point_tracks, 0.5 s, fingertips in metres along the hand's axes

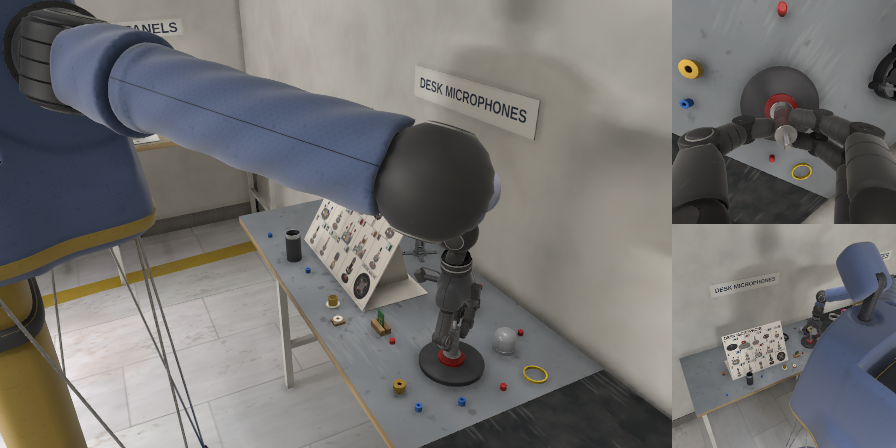R 248 240 1116, 8 86 51, 55 -47 69, 14, tips 0 -21 159, 15 15 160, -15 16 160. Base. Camera 797, -3 -89 -45
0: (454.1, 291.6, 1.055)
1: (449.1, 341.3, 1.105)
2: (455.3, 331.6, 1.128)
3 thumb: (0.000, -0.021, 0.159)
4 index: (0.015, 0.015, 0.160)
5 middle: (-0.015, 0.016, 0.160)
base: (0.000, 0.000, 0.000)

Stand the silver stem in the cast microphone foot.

0: (450.4, 289.1, 1.065)
1: (446.8, 337.1, 1.117)
2: (456.0, 335.6, 1.118)
3 thumb: (0.000, -0.014, 0.157)
4 index: (0.015, 0.007, 0.155)
5 middle: (-0.015, 0.006, 0.154)
